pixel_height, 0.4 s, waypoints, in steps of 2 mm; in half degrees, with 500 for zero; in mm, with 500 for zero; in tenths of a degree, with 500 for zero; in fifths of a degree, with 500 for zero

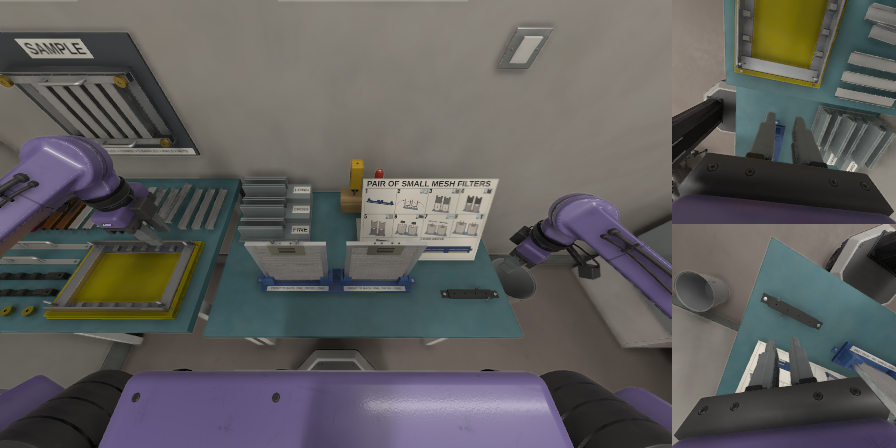R 456 543 252, -1 100 -1, -80 -1 -60, 19. L -414 440 280, 0 100 0, 0 0 100, 26. Base. Head 0 55. Camera 1451, 0 82 57, 100 0 0

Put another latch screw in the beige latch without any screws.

R476285371501484499500 L157233505 B500500500 E500500
